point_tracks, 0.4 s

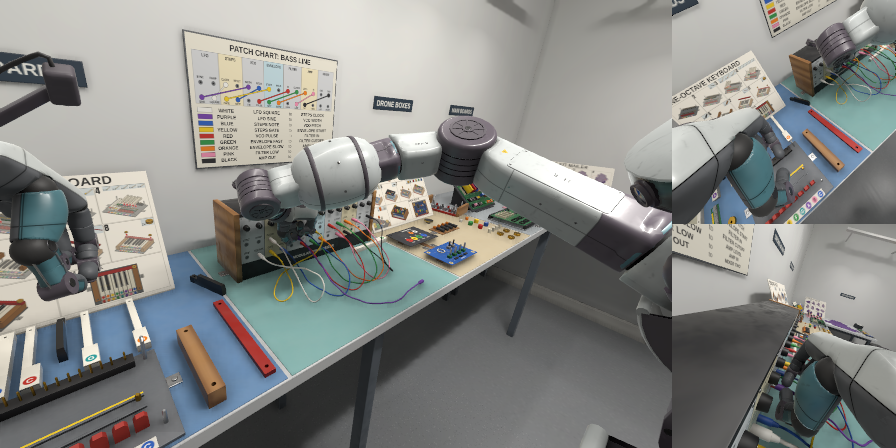R -105 42 841, -8 72 69, 76 -40 51, 0, tips 23 45 133, 27 68 136, 9 56 78. L -290 73 343, 18 95 25, 44 15 -88, 8, tips 24 -38 133, 26 -78 135, 9 -54 93. Base. Camera 450, 7 -93 -36
0: (297.5, 205.3, 0.759)
1: (294.6, 239.5, 0.836)
2: (300.5, 236.4, 0.846)
3: (0.023, 0.045, 0.133)
4: (0.027, 0.068, 0.136)
5: (0.009, 0.056, 0.078)
10: (35.4, 183.7, 0.312)
11: (76.9, 291.6, 0.331)
12: (84.3, 283.2, 0.355)
13: (0.024, -0.038, 0.133)
14: (0.026, -0.078, 0.135)
15: (0.009, -0.054, 0.093)
base: (0.000, 0.000, 0.000)

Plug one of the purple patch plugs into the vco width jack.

0: (297.5, 205.2, 0.759)
1: (294.4, 239.4, 0.836)
2: (300.5, 236.3, 0.847)
3: (0.023, 0.050, 0.131)
4: (0.029, 0.062, 0.132)
10: (35.4, 183.8, 0.312)
11: (77.0, 291.6, 0.331)
12: (84.4, 283.2, 0.355)
14: (0.026, -0.079, 0.135)
